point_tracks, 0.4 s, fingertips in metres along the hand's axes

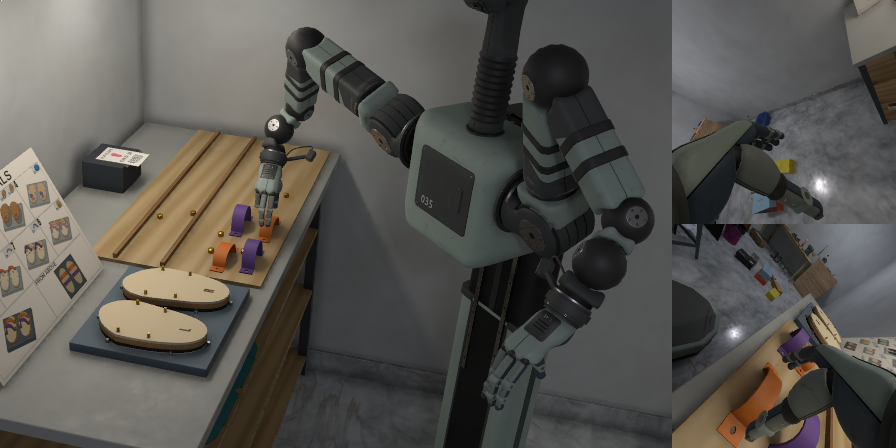R -156 -25 2094, -9 88 47, -19 45 -87, 81, tips 13 -9 104, 20 88 104, 5 88 105, -8 34 56. L 248 220 1221, -9 87 49, 83 -21 52, 81, tips 13 10 103, 18 -89 104, 3 -90 105, -11 -90 102. Base. Camera 1051, 9 -87 -48
0: (271.9, 166.4, 2.038)
1: (274.3, 203.4, 2.139)
2: (263.6, 221.9, 2.050)
3 thumb: (0.013, -0.009, 0.104)
4 index: (0.020, 0.088, 0.104)
5 middle: (0.005, 0.088, 0.105)
6 ring: (-0.008, 0.034, 0.056)
10: (531.4, 311.2, 1.163)
11: (540.0, 371.6, 1.247)
12: (487.4, 393.5, 1.195)
13 thumb: (0.013, 0.010, 0.103)
14 index: (0.018, -0.089, 0.104)
15 middle: (0.003, -0.090, 0.105)
16 ring: (-0.011, -0.090, 0.102)
base: (0.000, 0.000, 0.000)

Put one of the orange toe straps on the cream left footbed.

0: (271.3, 169.0, 2.041)
1: (273.8, 205.7, 2.141)
2: (263.1, 224.3, 2.054)
3 thumb: (0.013, -0.009, 0.103)
10: (531.8, 311.7, 1.162)
11: (540.4, 372.0, 1.247)
12: (487.8, 394.0, 1.195)
